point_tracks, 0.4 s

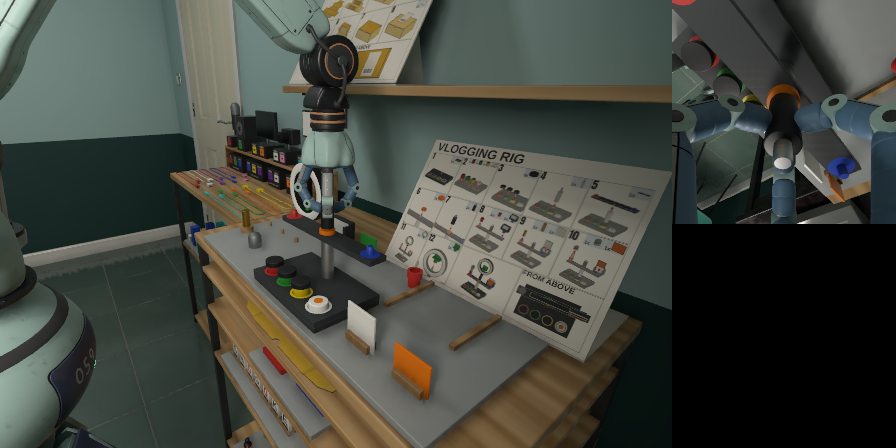R -15 -19 653, -1 93 36, 87 19 -45, 19, tips 0 -18 132, 15 8 132, -15 9 132. Base. Camera 1195, 1 -94 -35
0: (327.0, 146.2, 0.609)
1: (317.5, 210.9, 0.662)
2: (336.2, 214.7, 0.644)
3: (0.000, -0.018, 0.132)
4: (0.015, 0.008, 0.132)
5: (-0.015, 0.009, 0.132)
base: (0.000, 0.000, 0.000)

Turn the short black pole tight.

0: (326.2, 145.6, 0.609)
1: (325.3, 209.9, 0.665)
2: (327.4, 214.5, 0.642)
3: (0.000, -0.011, 0.128)
4: (0.003, 0.002, 0.123)
5: (-0.004, 0.000, 0.123)
